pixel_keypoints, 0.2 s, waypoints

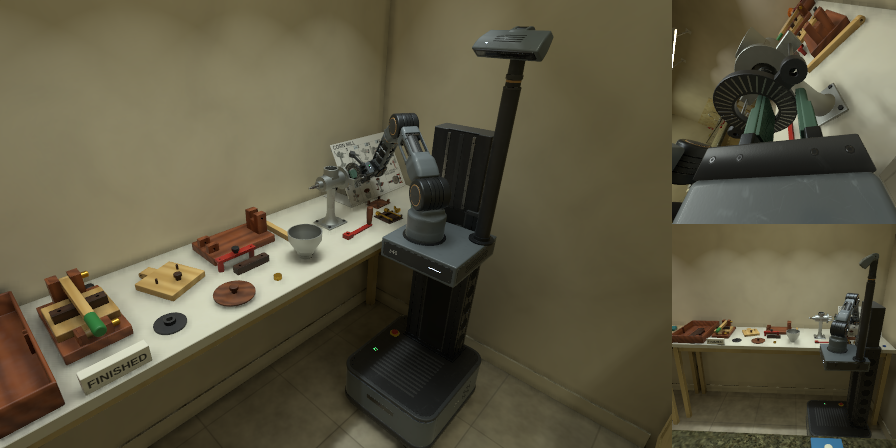R 62 -208 1716, -70 30 -65, -56 33 76, 29. Base. Camera 745, 2 -90 -44

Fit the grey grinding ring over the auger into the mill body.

R529420495512427501510430488 B500500500
